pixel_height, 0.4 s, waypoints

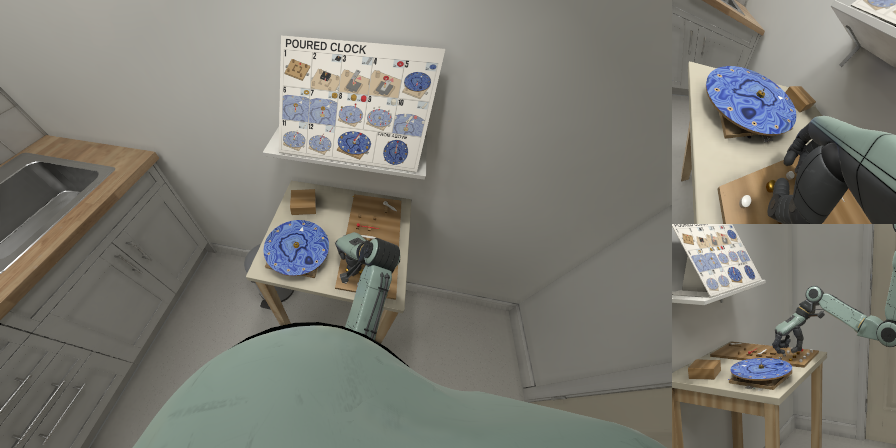R 37 779 427, -1 100 1, -45 -1 89, 11, tips 23 35 129, 24 78 130, 8 52 89, -13 48 79. Base. Head -17 53. Camera 822, 0 80 61, 100 0 0

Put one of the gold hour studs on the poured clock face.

R349264039499496499501t500500500i500500500m500500500r500500500 B500500500 E500500
